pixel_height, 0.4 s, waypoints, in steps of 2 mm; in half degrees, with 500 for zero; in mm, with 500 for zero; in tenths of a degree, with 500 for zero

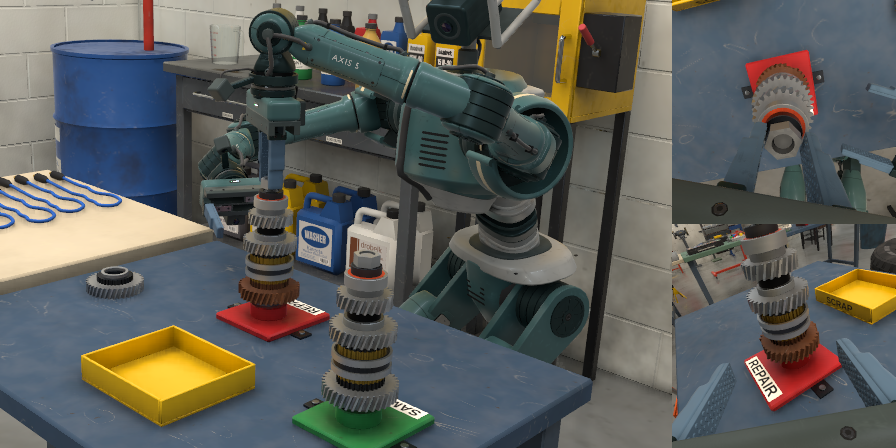R -120 448 1443, 34 26 -90, -94 0 -35, 90. L -81 335 1331, 0 100 1, -36 -1 93, 32. Base. Camera 1362, 1 29 96, 100 -4 0

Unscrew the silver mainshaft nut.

R249226457 L270176513500491500468 B500500500
